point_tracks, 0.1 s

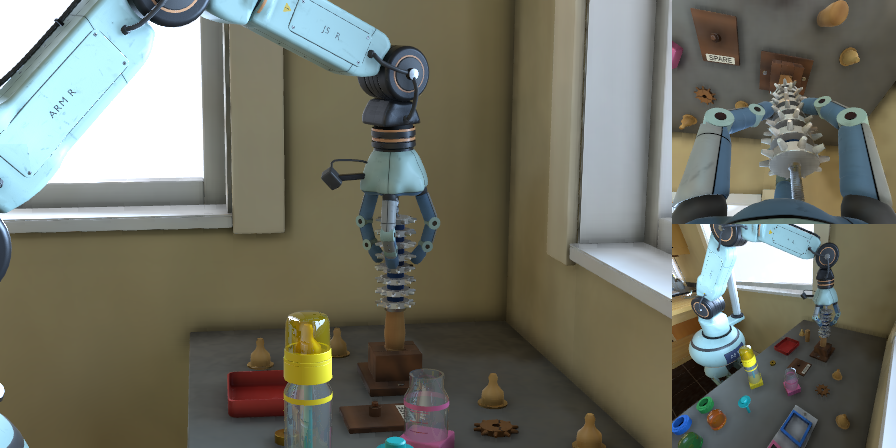R 82 43 1441, 2 98 21, 22 -21 95, 38, tips 0 -22 145, 25 15 146, -26 15 147. Camera 1261, 0 -98 -18
0: (393.0, 168.7, 1.415)
1: (390.4, 259.6, 1.414)
2: (397.4, 249.4, 1.469)
3: (0.000, -0.022, 0.145)
4: (0.025, 0.015, 0.146)
5: (-0.026, 0.015, 0.147)

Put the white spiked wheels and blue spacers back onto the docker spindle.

0: (393.0, 168.4, 1.415)
1: (390.1, 259.8, 1.411)
2: (397.8, 248.7, 1.471)
3: (0.000, -0.025, 0.145)
4: (0.028, 0.017, 0.147)
5: (-0.029, 0.017, 0.147)
